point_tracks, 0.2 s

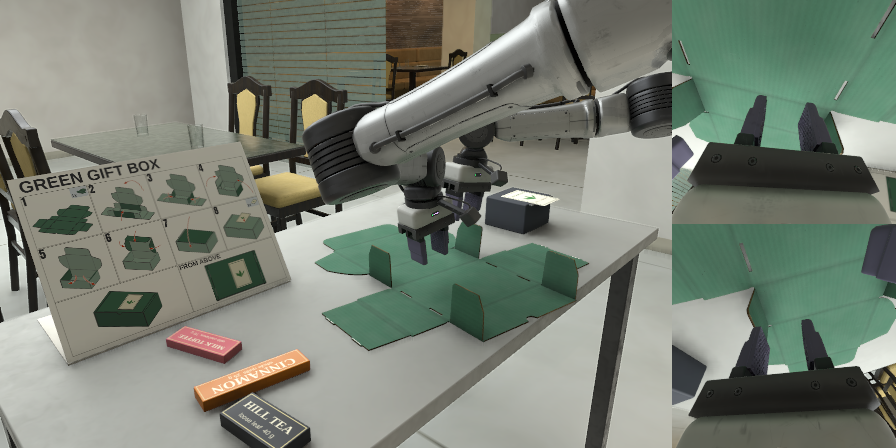R 264 -24 1113, -11 96 25, -84 5 -53, 42. L 179 52 1012, 16 90 41, -83 34 -43, 42. Base. Camera 458, -3 -94 -33
0: (469.8, 155.1, 1.082)
1: (470.6, 211.2, 1.129)
2: (449.4, 212.2, 1.096)
10: (422.2, 192.3, 0.964)
11: (415.8, 256.0, 0.999)
12: (440.1, 244.3, 1.026)
base: (0.000, 0.000, 0.000)

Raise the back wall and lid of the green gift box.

0: (469.8, 155.2, 1.083)
1: (474.4, 209.2, 1.150)
2: (447.9, 214.7, 1.079)
10: (430.9, 194.3, 0.962)
11: (411.1, 259.5, 0.998)
12: (459.8, 246.6, 1.018)
